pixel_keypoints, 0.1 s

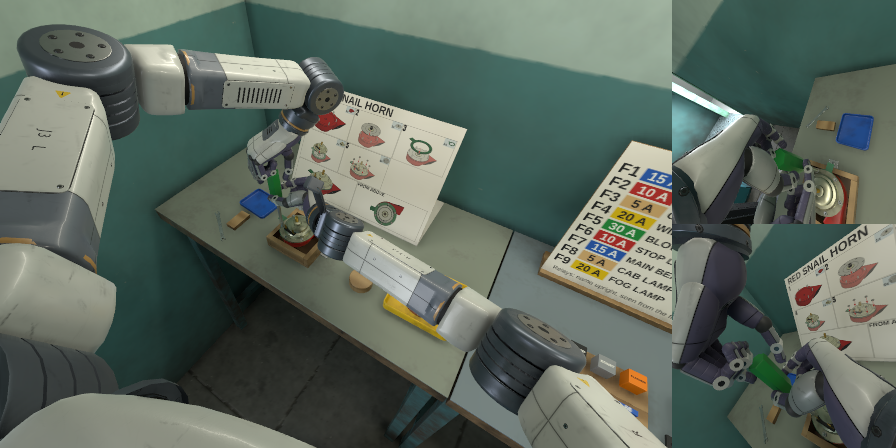R -132 -72 712, -89 -5 46, 36 -69 63, 12, tips 15 27 124, 15 63 125, 6 45 63, -10 43 56, -22 42 51. L -137 -102 683, 0 67 74, 98 -14 13, 24, tips 15 -20 124, 15 -74 126, 6 -43 74, -10 -40 66, -22 -39 59. Base. Head 24 48. Camera 646, 0 -67 -74

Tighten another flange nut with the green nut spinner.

R487451500439456505443447495t501513497i502487496m500500500r500500500l501499501 L427354500448426500424430500t500500500i500500500m500499500r500500499l500500500 B500500500 E500500
